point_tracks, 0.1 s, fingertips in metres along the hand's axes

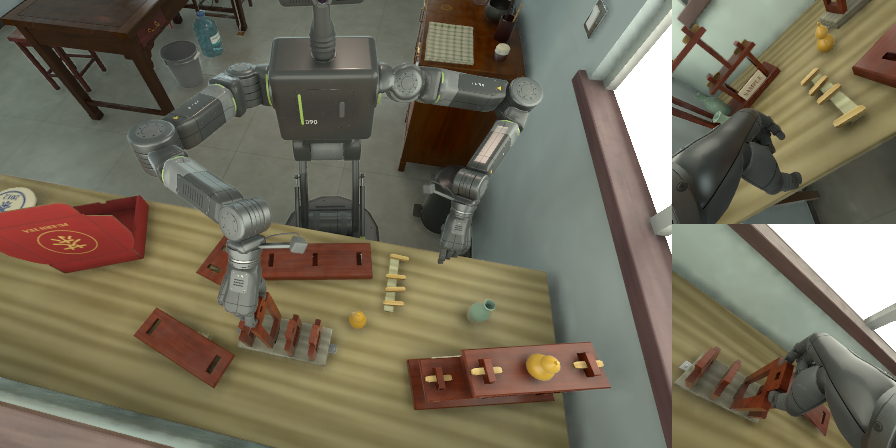R -167 181 691, 1 51 86, -21 84 -50, 23, tips 15 20 124, 15 72 125, 6 44 68, -9 40 61, -20 39 55. L 314 78 966, 0 51 86, 23 -84 49, 36, tips 15 -12 125, 15 -82 125, 6 -44 74, -10 -40 66, -22 -39 60. Base. Camera 947, -1 -51 -86
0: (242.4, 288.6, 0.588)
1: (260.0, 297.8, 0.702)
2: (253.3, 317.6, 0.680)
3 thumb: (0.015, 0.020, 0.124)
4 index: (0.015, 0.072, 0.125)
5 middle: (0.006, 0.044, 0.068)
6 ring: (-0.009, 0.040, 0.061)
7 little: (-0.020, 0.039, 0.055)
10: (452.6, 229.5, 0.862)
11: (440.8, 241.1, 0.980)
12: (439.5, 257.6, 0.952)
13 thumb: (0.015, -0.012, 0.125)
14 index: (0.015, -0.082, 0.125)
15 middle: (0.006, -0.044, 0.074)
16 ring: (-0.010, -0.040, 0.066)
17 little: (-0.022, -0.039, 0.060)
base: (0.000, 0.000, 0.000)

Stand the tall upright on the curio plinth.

0: (248.0, 267.4, 0.585)
1: (263.6, 283.2, 0.695)
2: (259.4, 296.1, 0.681)
3 thumb: (0.016, 0.033, 0.122)
4 index: (0.017, 0.057, 0.122)
5 middle: (0.006, 0.044, 0.066)
6 ring: (-0.010, 0.040, 0.059)
7 little: (-0.020, 0.039, 0.053)
10: (452.6, 229.3, 0.862)
11: (440.9, 241.0, 0.980)
12: (439.5, 257.5, 0.952)
15 middle: (0.006, -0.043, 0.074)
17 little: (-0.021, -0.040, 0.060)
